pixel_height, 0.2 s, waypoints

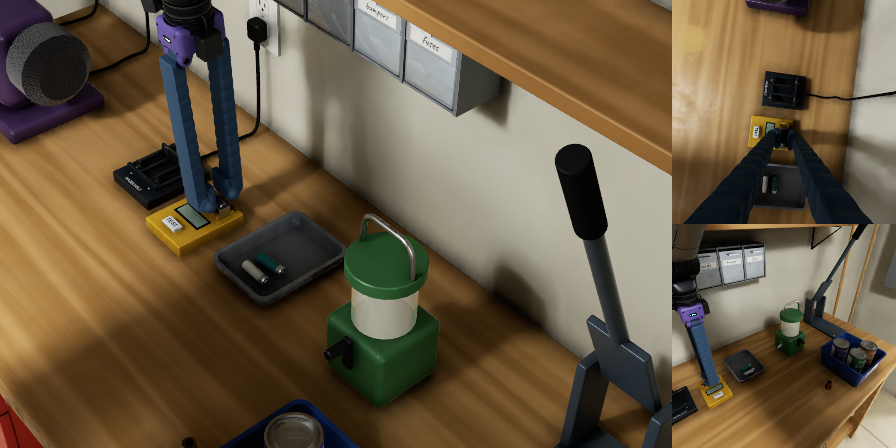R -174 1073 1305, 4 100 4, 76 -6 65, 17. Camera 1132, 1 66 75, 100 -1 0

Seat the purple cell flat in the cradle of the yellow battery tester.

R213185065501500500500
